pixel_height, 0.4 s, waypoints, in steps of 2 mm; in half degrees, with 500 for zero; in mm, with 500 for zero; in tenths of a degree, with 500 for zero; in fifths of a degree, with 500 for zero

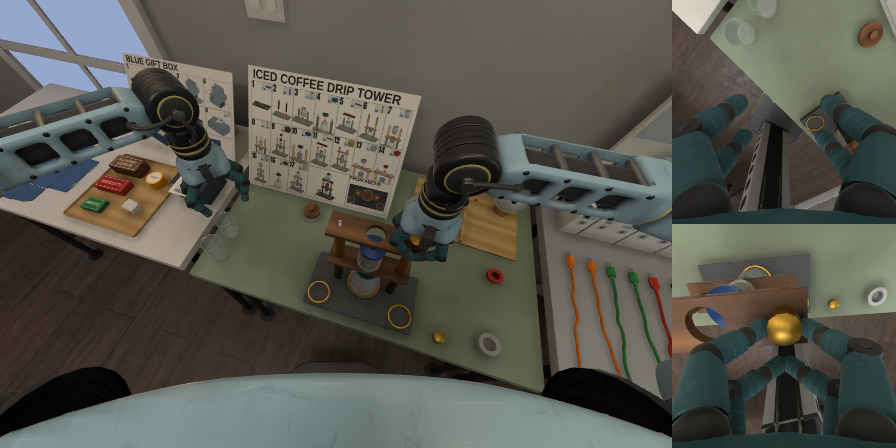R 144 431 218, 1 100 0, 93 -1 -37, 22, tips 19 -18 130, 19 20 131, -19 5 126, -19 -4 125. L -238 444 341, 0 100 0, 87 0 50, 62, tips 19 39 131, 19 -39 131, -19 -39 131, -19 39 131. Base. Head 0 58. Camera 1496, 0 85 53, 100 0 0

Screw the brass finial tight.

R407239533501629500485t500531483i500454468m500472479r500528479 L222197526500500500501t500500500i500500500m500500500r500500500 B500500500 E499499
